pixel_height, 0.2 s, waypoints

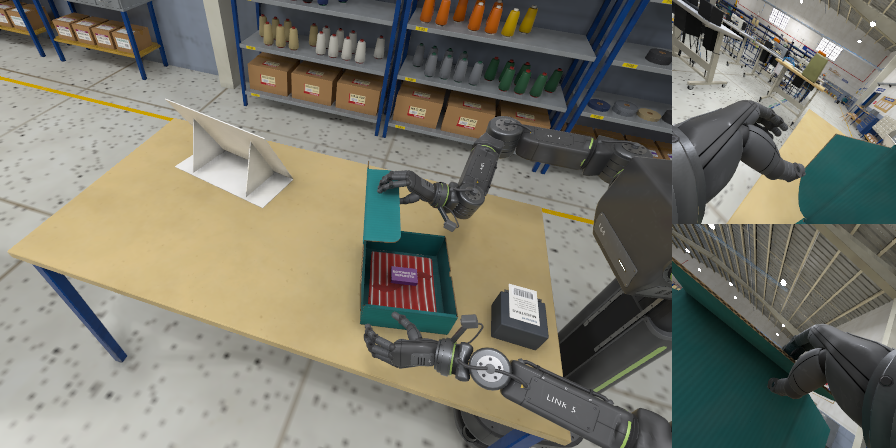R 161 588 674, -87 48 9, -48 -88 5, 27, tips 13 20 104, 18 60 106, 3 60 106, -11 59 102, -23 58 93. L 137 648 360, -46 31 83, 87 0 49, 51, tips 13 -8 105, 18 -71 105, 3 -72 105, -11 -73 102, -24 -74 91. Base. Camera 906, 5 72 69, 100 -7 0

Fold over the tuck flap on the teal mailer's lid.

R391204288498500483494t500500500i499494498m500493498r500500500l500502499 L382322257500499499499t500500500i500500500m500500500r500500500l500500500 B501500500
